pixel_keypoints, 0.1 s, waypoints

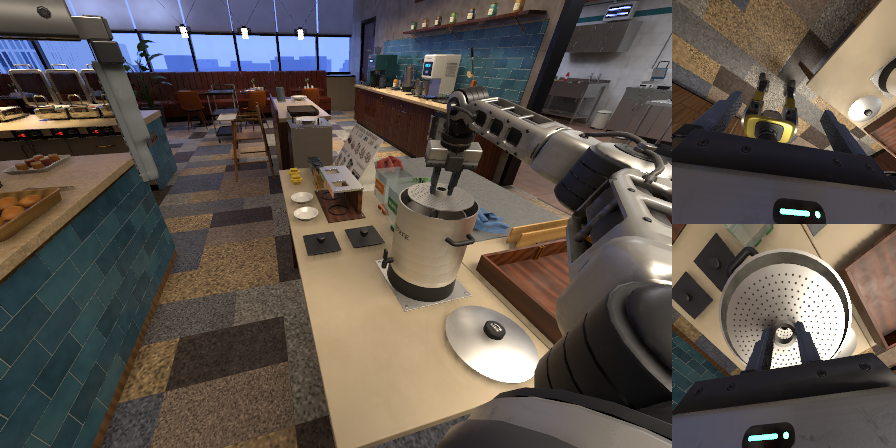R 271 -90 665, 3 74 68, 98 10 -15, 31. L -188 -25 158, 0 84 54, 78 -34 53, 110. Base. Camera 596, 0 -84 -54

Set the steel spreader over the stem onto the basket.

R616382501599447498607448505 L078078503 B500500500
